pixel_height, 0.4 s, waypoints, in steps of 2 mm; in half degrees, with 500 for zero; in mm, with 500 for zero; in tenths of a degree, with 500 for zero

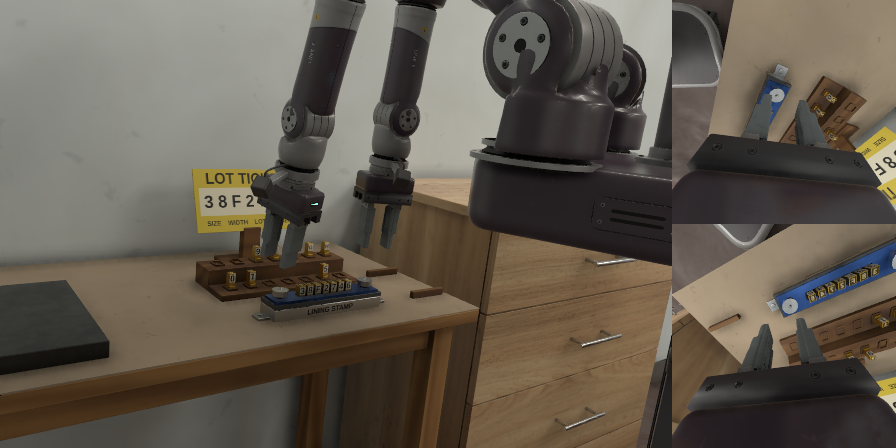R 95 249 1067, -6 100 3, -93 -4 -38, 35. L -68 258 943, -14 98 16, -76 -20 61, 35. Base. Camera 1147, 2 21 98, 100 -10 0

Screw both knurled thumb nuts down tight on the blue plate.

R383230458503505507525 L275246452515497513525 B500500500
